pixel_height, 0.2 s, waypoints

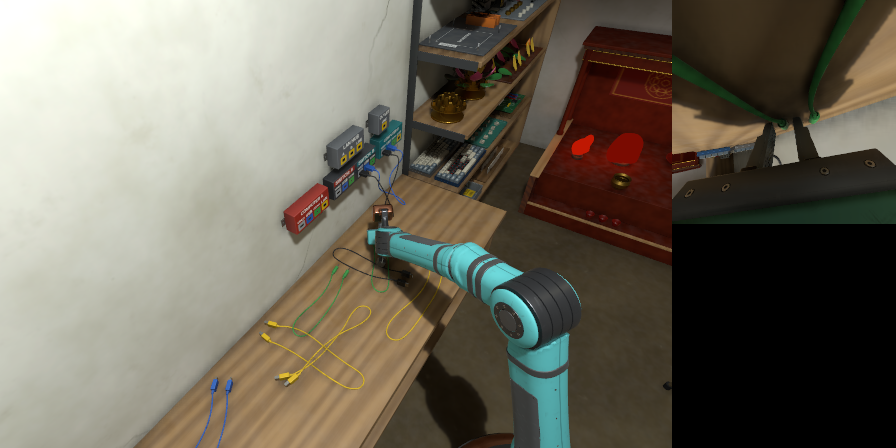R 102 1021 1039, -4 60 80, -100 0 -5, 26. Camera 1037, -4 68 73, 100 6 0

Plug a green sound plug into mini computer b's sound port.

R380231015500500500474
